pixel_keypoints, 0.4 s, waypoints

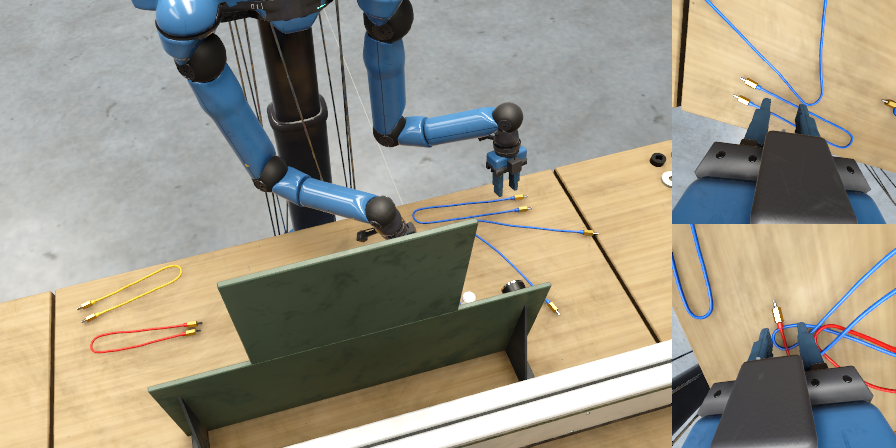R 200 75 1653, 41 47 78, 17 80 -57, 38. L 464 -99 1672, 16 74 65, -91 37 -20, 37. Base. Camera 1473, -6 -57 -82

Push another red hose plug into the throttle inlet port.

R564512513576530510580552514 L668391500659450500676439500 B501500500
